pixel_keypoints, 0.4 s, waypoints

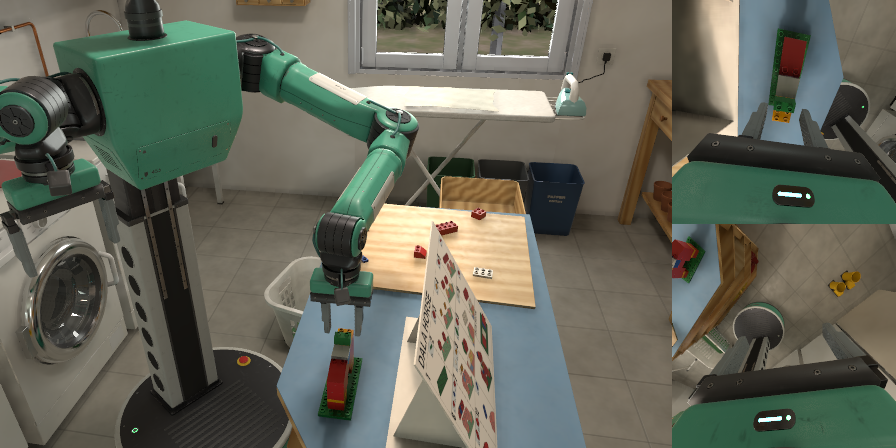R -379 37 798, 2 86 51, -71 37 -60, 110. L 13 199 1067, 2 86 50, -98 -7 16, 48. Base. Camera 840, -2 -86 -50

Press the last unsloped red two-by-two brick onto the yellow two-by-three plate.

R216423501 L521506614506574610536580607 B500500500
